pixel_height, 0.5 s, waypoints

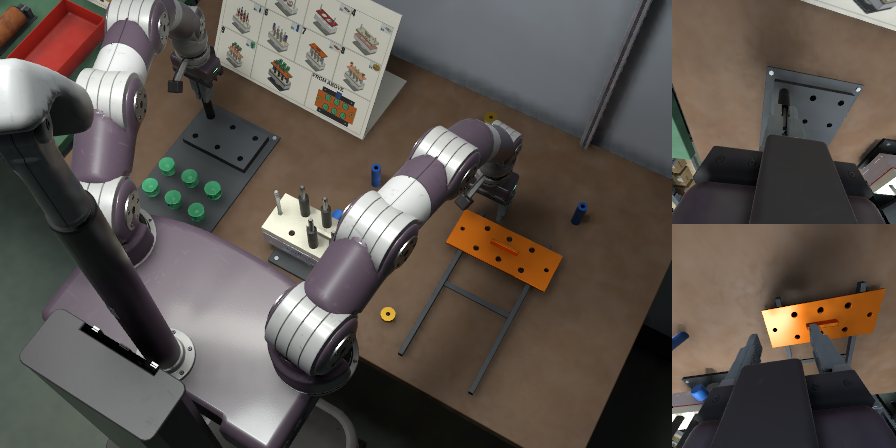R 247 1470 803, 0 100 0, 86 0 -51, 70. L -329 1464 1085, 0 100 -1, 86 0 -51, 9. Base. Camera 1573, -3 89 46, 100 3 0

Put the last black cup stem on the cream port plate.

R482204103500500500500 L189098157500500500491 B500500500
